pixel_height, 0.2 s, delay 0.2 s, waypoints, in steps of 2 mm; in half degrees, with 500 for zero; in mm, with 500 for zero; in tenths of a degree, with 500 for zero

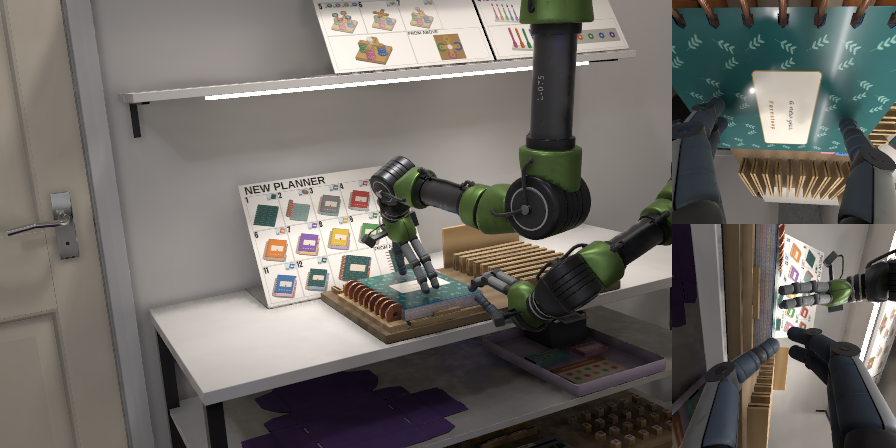R 243 441 1354, -57 -2 82, -14 -98 -11, 9, tips 0 -14 145, 12 12 147, -12 12 146. L 131 436 1483, 25 97 6, -30 2 95, 126, tips 0 72 145, 12 -72 147, -12 -71 146. Base. Camera 1295, -2 21 98, 100 8 0

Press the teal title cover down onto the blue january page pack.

R480292427502500500499t500500500i500500500m500500500 L415280424500500500499t500501500i500500500m500500500 B500500500
